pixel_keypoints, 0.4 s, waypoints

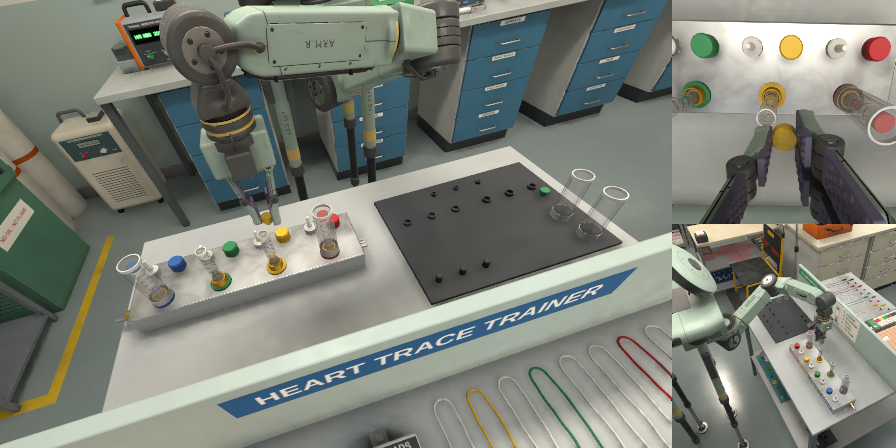R -117 -21 496, 12 69 71, 95 -28 11, 18. Base. Camera 521, -11 -69 -71

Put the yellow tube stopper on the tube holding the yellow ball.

R393395518410491515428484514 B500500500
